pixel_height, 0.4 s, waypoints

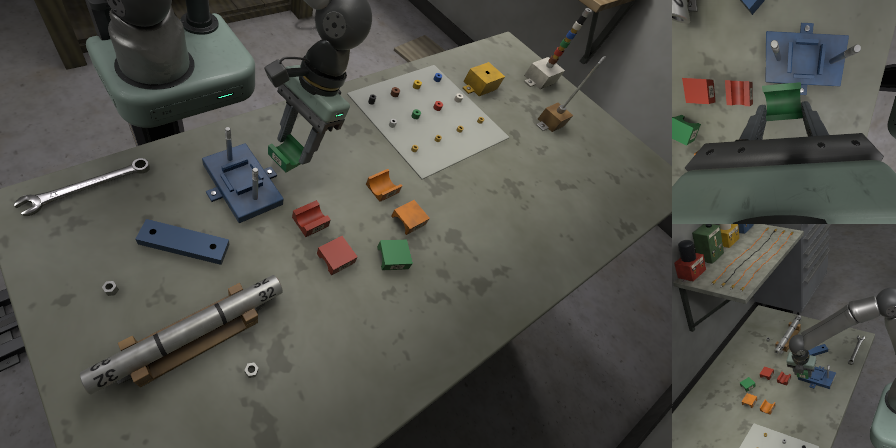R 18 530 493, -21 96 -18, -66 0 75, 49. Camera 631, 14 83 54, 99 -17 0

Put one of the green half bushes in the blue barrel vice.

R280132129506455497490
